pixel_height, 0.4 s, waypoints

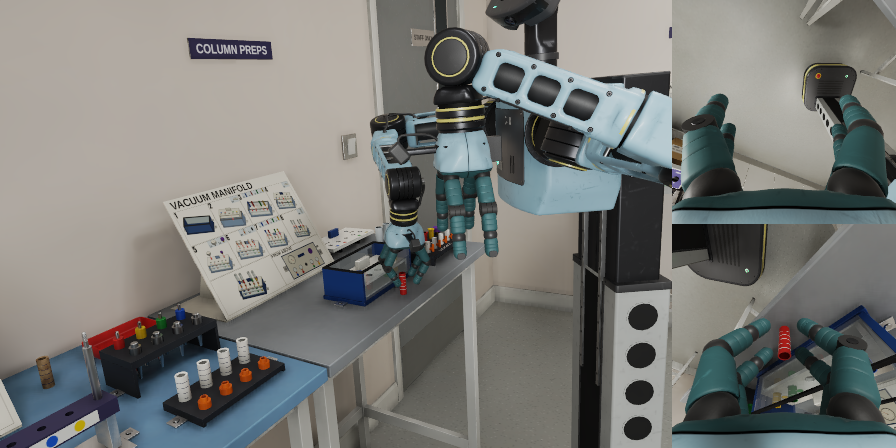R 118 400 1106, -2 99 17, -99 0 -16, 26, tips 19 -21 131, 19 21 131, -19 21 131, -19 -21 131. L 152 185 656, 0 100 0, 4 0 100, 112, tips 19 66 131, 19 -66 131, -19 -66 131, -19 66 131. Base. Camera 451, -2 23 97, 100 9 0

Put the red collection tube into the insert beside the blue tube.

R404275050500500500486t500508500i500493500m500493500r500507500 L463232265 B500500500
